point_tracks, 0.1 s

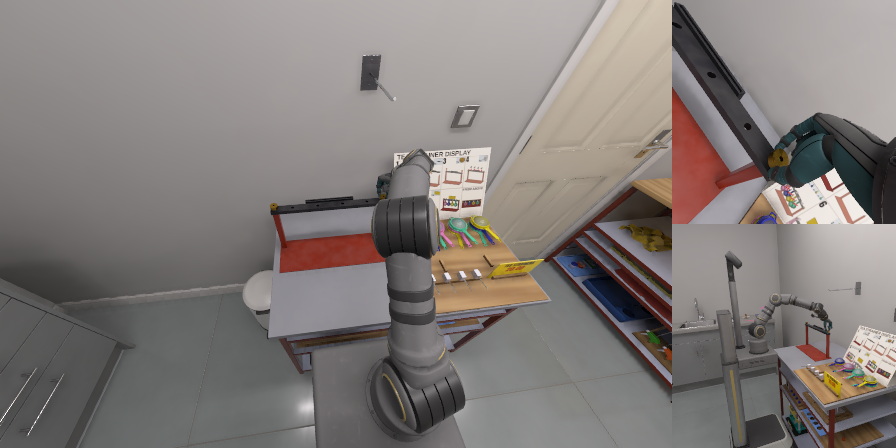R 163 -95 779, 0 68 73, -33 -69 64, 10, tips 8 21 105, 17 52 105, 5 36 61. Base. Head -8 47. Camera 1554, 0 -68 -73
0: (387.8, 165.7, 0.691)
1: (383.8, 198.3, 0.770)
2: (379.8, 193.0, 0.789)
3: (0.008, 0.021, 0.105)
4: (0.017, 0.052, 0.105)
5: (0.005, 0.036, 0.061)
base: (0.000, 0.000, 0.000)
head: (-0.139, 0.821)

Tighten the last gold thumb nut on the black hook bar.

0: (388.0, 165.6, 0.691)
1: (383.2, 197.3, 0.773)
2: (380.6, 193.8, 0.786)
3: (0.015, 0.028, 0.102)
4: (0.014, 0.048, 0.103)
